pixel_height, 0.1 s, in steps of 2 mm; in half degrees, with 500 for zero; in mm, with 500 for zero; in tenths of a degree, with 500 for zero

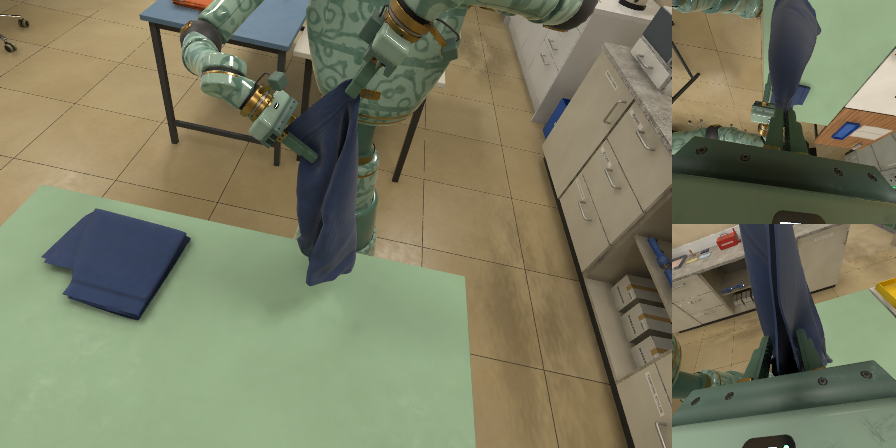R 28 505 650, 84 51 -19, -23 1 -97, 34. L 81 348 623, -40 91 10, -23 0 -97, 4. Base. Camera 1756, 10 74 67, 99 -14 0

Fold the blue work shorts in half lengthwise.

R313148625500500500500 L354086704500500500496 B500500500
